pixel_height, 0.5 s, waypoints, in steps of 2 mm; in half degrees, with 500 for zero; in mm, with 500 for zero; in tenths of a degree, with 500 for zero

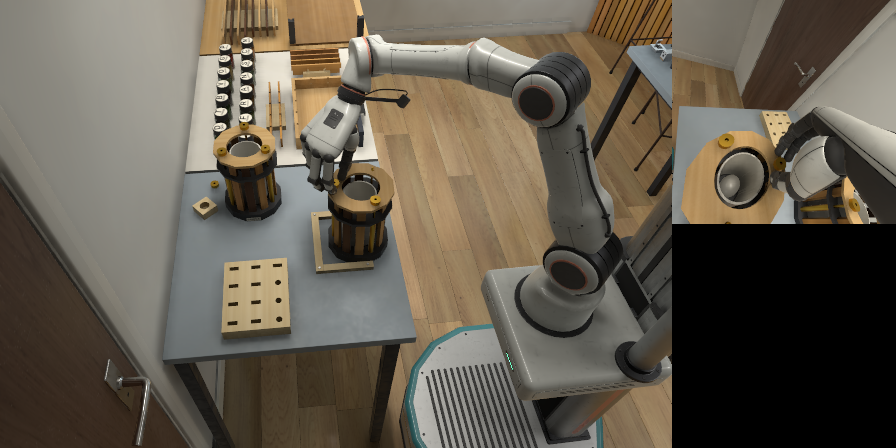R 0 894 875, -1 100 -1, -63 -2 -78, 27, tips 21 42 177, 34 91 178, 9 90 178, -14 57 94, -30 56 84. Base. Camera 1950, 0 77 64, 100 0 0

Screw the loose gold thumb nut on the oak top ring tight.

R334179527501500500473t502526493i499486497m500486496r500500497l500500497 B500500500
